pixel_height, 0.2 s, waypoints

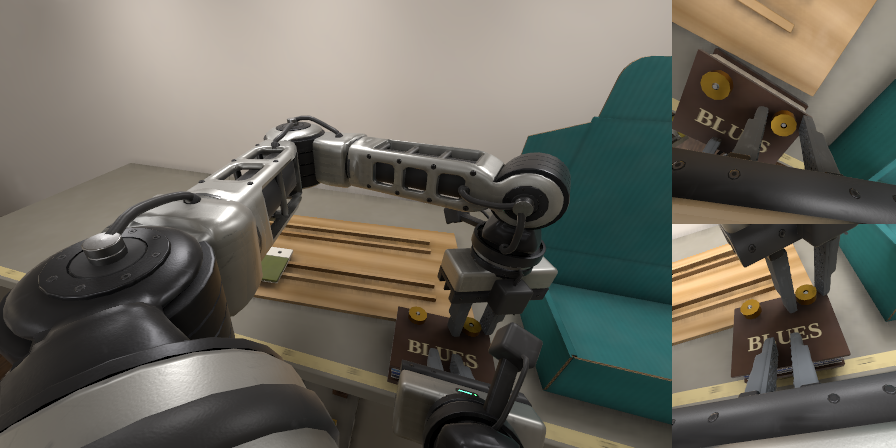R 134 334 189, 24 56 79, 96 1 -29, 16. L 189 334 244, 0 100 0, 100 0 6, 36. Base. Head 57 34. Camera 391, 0 56 83, 100 0 0

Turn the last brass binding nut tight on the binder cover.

R443365052498500500500 L470324058500454500500 B500500500
